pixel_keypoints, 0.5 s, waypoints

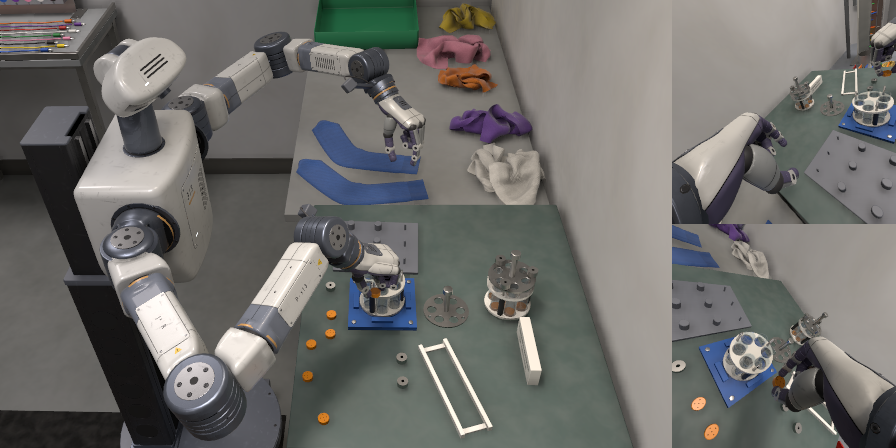R 75 122 1303, 7 75 66, 89 -35 30, 8, tips 14 30 125, 15 61 126, 7 44 69, -10 41 61, -21 41 55. L 152 -149 1535, 2 92 38, -79 -22 57, 23, tips 15 -21 124, 15 -74 126, 7 -43 74, -10 -40 66, -22 -39 59. Camera 1069, -4 -76 -65

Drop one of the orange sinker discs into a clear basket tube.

R531501542529571541537565539t500507498i501493498m500500501r500499501l500500500 L567322499557397501575402498t500500500i500500500m499499500l500500500
